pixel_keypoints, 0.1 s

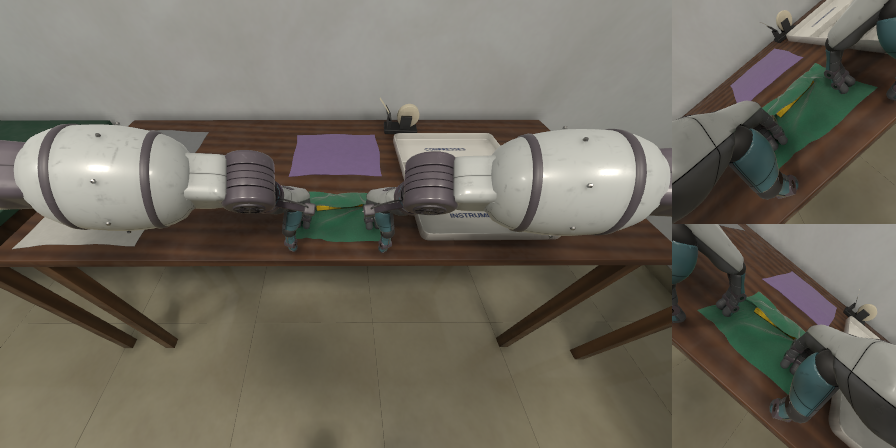R 104 26 641, -1 73 68, -21 -67 71, 58, tips 21 19 153, 30 98 154, 6 97 154. L -94 23 643, 0 73 68, -21 67 -71, 59, tips 21 -18 153, 30 -98 154, 6 -98 155. Base. Head 0 49. Camera 1322, 0 -66 -75

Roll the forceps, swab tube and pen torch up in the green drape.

R548463492547540485535503496t500500500i500499500m500500501 L455461491455536490465503492t500500500i500501500m500500501 E500500
